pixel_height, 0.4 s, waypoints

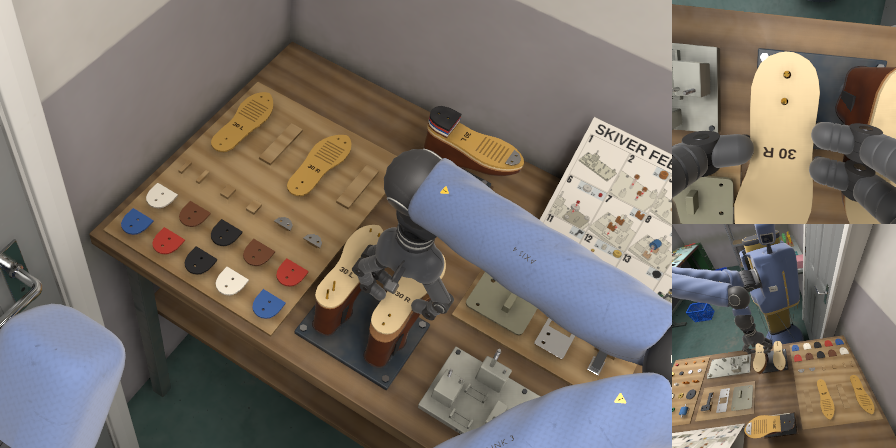R 205 1226 744, 1 100 0, -86 1 52, 44, tips 0 -35 159, 15 30 160, -15 32 160. Base. Camera 1384, 6 81 59, 100 -8 0

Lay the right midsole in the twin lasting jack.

R397301150500500500485t500509496i500495497m500492497 B500500500
